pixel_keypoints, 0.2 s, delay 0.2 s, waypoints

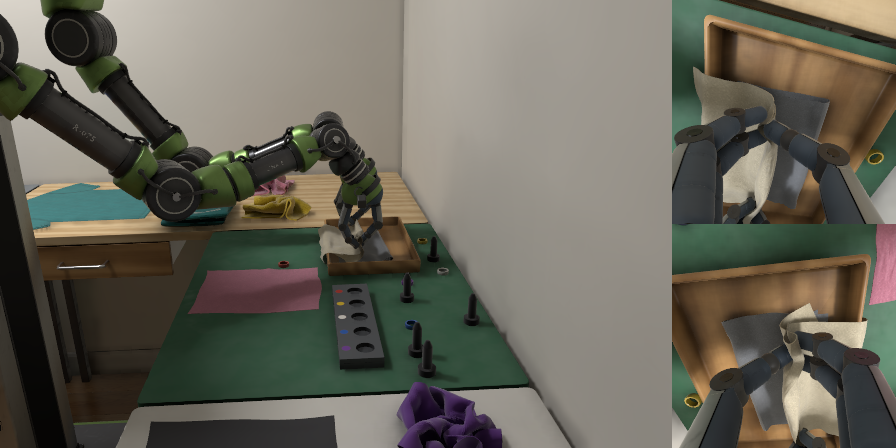R 59 37 1280, 2 94 33, -100 3 -3, 0, tips 0 2 142, 12 15 145, -12 13 146. L 57 -15 1418, 2 94 33, 98 -8 16, 0, tips 0 -10 139, 12 -24 145, -12 -22 145. Base. Camera 509, -2 -94 -33

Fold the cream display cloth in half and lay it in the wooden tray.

R527446501531523500523523500t500506497i500496499m500492497 L522421500528490500520491500t500499500i500499500m500503499 B500500500
